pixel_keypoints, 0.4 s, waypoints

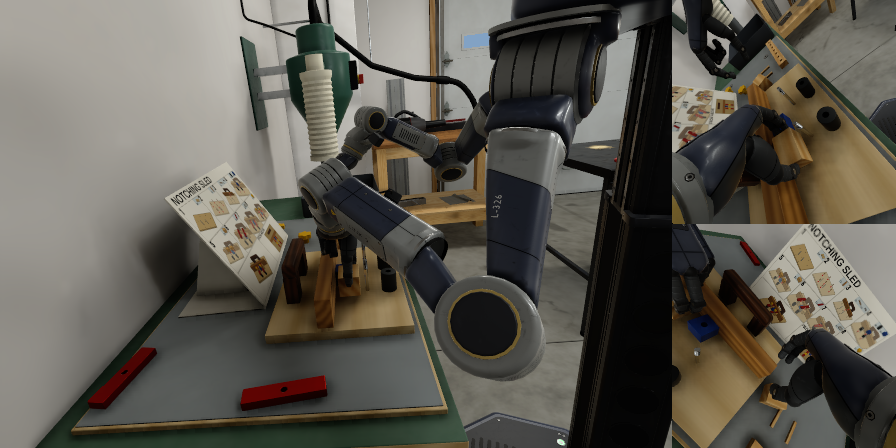R 3 -43 904, 10 94 34, -96 19 -23, 42, tips 15 18 124, 23 75 125, 6 75 125, -10 40 66, -22 39 60. L 26 96 708, 11 94 33, -3 34 -94, 52, tips 15 -12 124, 24 -80 125, 7 -80 125, -10 -42 56, -22 -42 51. Base. Camera 417, -11 -94 -33

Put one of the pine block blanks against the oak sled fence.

R495405500512471501488477499t500500500i500500500m500500500r500500500l500500500 L507491505512584515512564496t501485498i499507499m500509498r500500500l500500500 B500500500
